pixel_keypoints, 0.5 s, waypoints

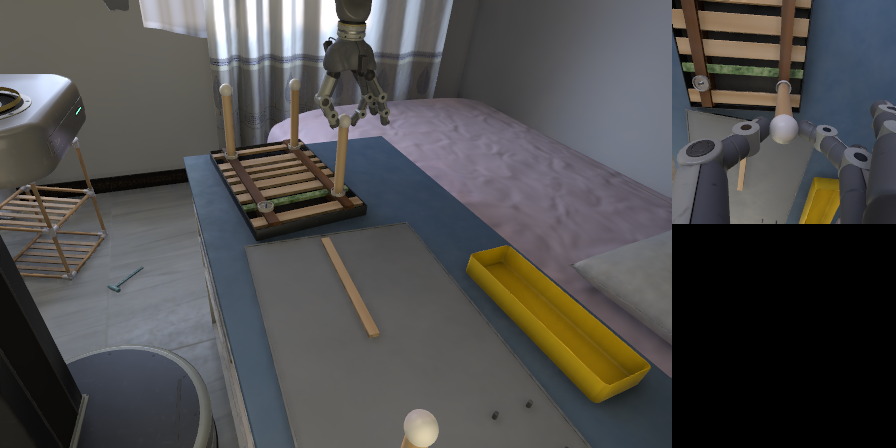R 20 -250 954, -6 82 58, 88 -22 42, 28, tips 0 -27 176, 30 102 173, 0 24 178, -30 95 176. Base. Camera 1366, 7 -82 -57

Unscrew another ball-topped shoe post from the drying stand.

R512261500508344496507337503t500510497i500498501m500483494r500500500 B500500500
